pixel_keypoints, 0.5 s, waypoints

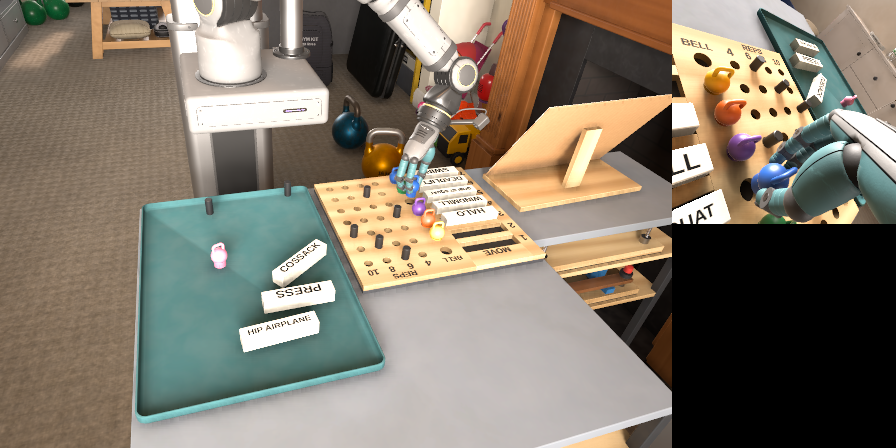R 149 -77 936, -5 80 60, -69 41 -60, 21, tips 12 22 105, 18 55 106, 4 55 106. Base. Camera 548, 5 -80 -60

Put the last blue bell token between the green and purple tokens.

R582365509579445505570452515t500509497i499494499m500497499 B500500500
